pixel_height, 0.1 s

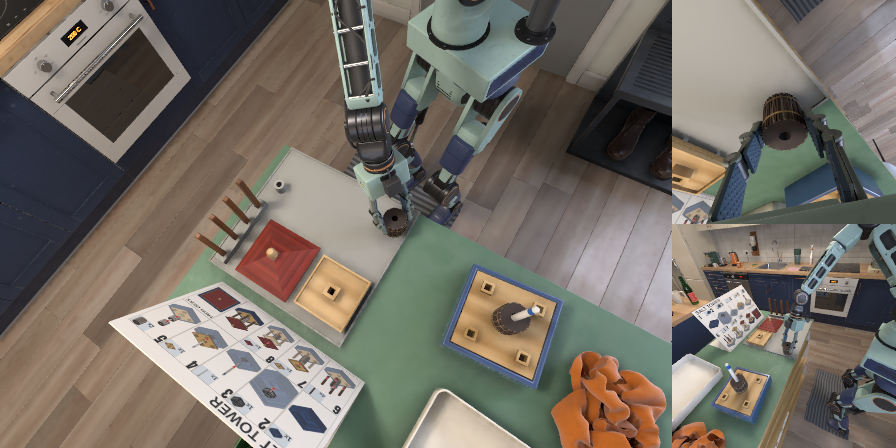R 34 822 325, 17 94 -30, 87 0 49, 56. Base. Camera 879, -12 93 36, 99 13 0

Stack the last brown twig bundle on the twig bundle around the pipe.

R393216067500500500490
